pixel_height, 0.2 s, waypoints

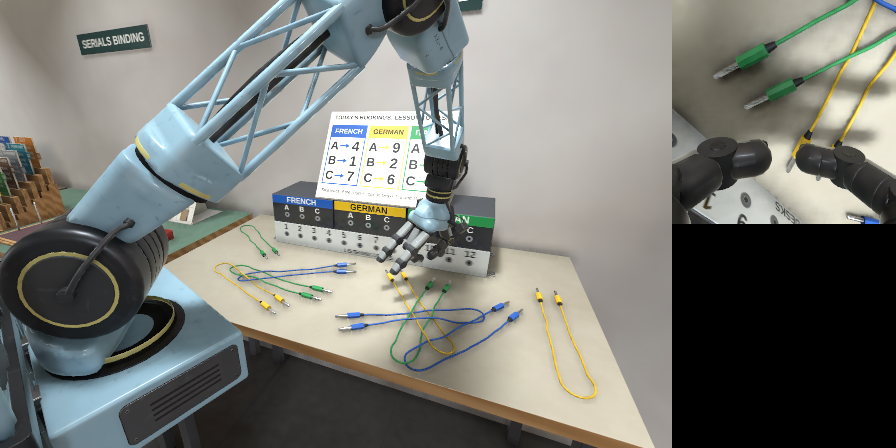R 233 422 814, -8 99 9, -89 -3 -45, 17, tips 0 -21 158, 30 125 157, 0 19 160, -30 125 157. Base. Camera 501, -1 36 93, 100 2 0

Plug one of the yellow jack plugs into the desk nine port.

R418265058500499500499t500501500i500499500m500500500r500499500 B500500500
